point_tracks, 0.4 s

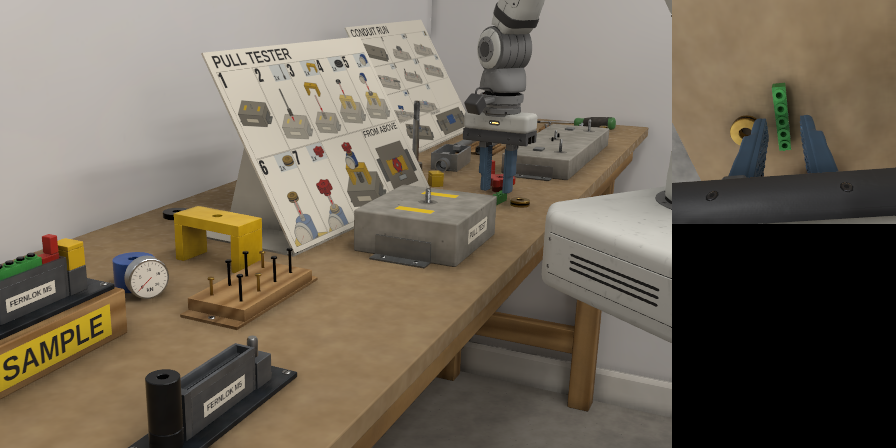R 269 -67 1416, -1 96 28, -83 -16 53, 28. Camera 362, 0 -96 -28
0: (499.8, 111.7, 1.383)
1: (509.2, 185.0, 1.403)
2: (482.2, 181.2, 1.429)

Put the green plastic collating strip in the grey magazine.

0: (499.9, 118.8, 1.385)
1: (509.3, 191.9, 1.405)
2: (482.4, 188.0, 1.431)
